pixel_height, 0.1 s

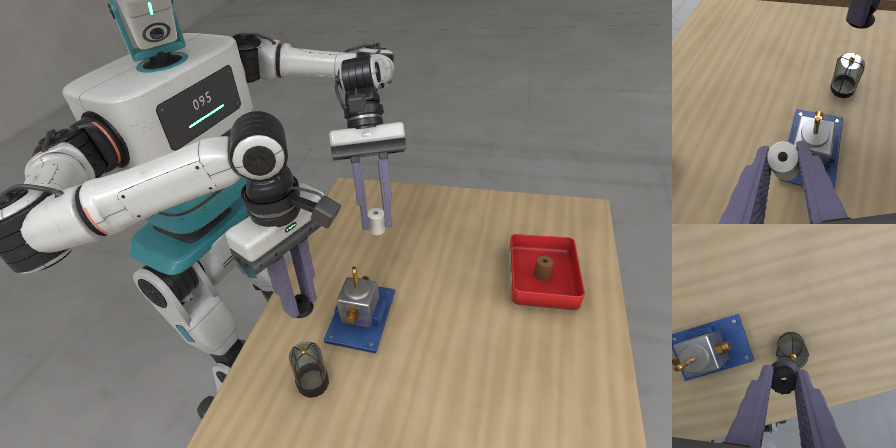R -120 510 458, 0 100 0, -69 0 -72, 25. L 4 532 646, 2 79 -61, -100 -1 -4, 28. Base. Camera 713, -8 63 77, 99 13 0

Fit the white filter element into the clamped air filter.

R298299202500500500489 L390238181499490499496 B500500500
